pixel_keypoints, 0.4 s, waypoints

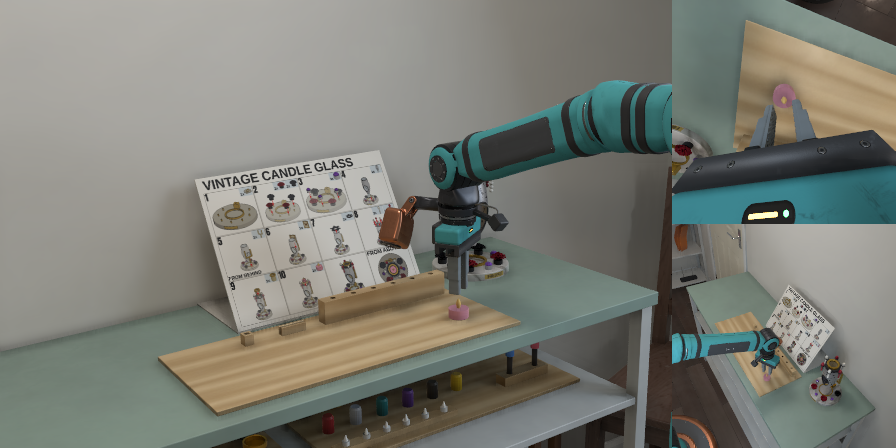R 224 111 1636, 4 96 27, -48 26 -84, 24. Camera 1424, -4 -96 -27

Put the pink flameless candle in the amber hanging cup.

R620514505625601504616613504
